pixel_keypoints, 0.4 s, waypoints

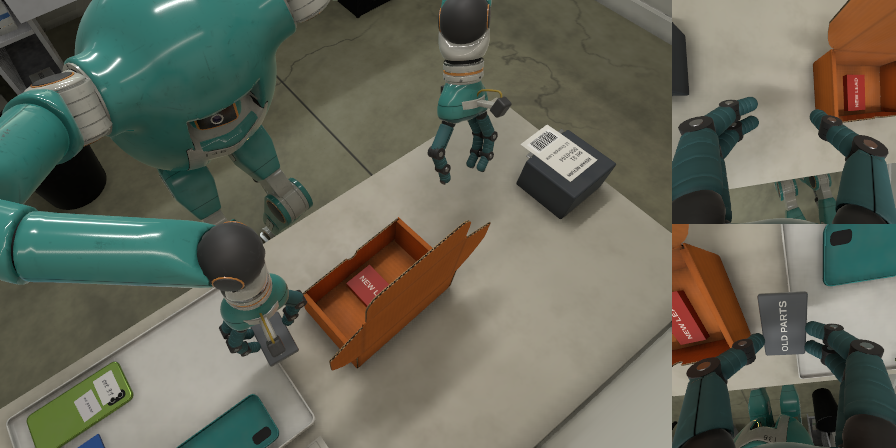R -98 155 713, 6 52 85, -86 46 -22, 43, tips 0 -30 145, 12 31 146, -12 31 146. L 211 -95 808, 11 86 50, -82 36 -44, 56, tips 0 37 145, 12 -36 147, -12 -36 147. Base. Camera 794, -5 -51 -86

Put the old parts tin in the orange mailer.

R519514565533558554510585555t500511497i500491498m500492498 L625310500606426499640403502t500500500i500500500m500500500 B500500500
